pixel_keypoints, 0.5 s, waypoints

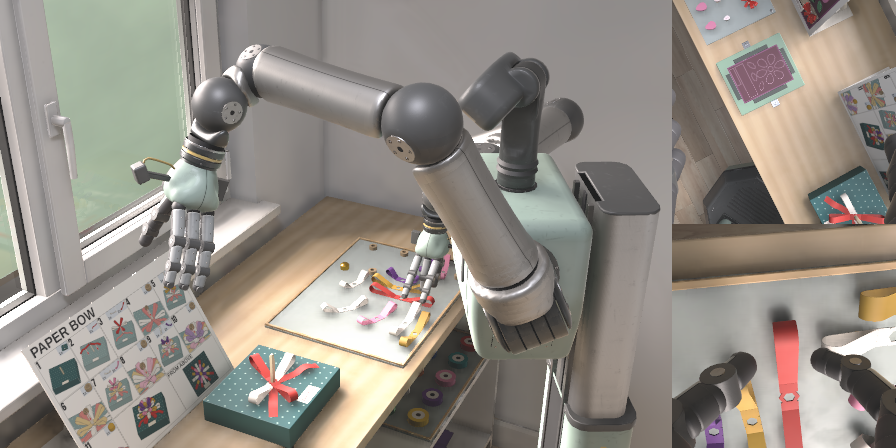R 228 149 2160, -5 93 37, -46 31 -83, 34, tips 0 -27 145, 23 103 129, 0 25 146, -23 103 129. L -245 47 1280, -36 91 20, -52 -38 77, 126, tips 0 76 145, 23 -74 147, 0 -74 147, -23 -74 147. Base. Camera 1167, -1 -89 -45

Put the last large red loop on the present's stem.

R596540504595603501588613506t500502501i500500500m500497501r500500500 L357433500 B500500500
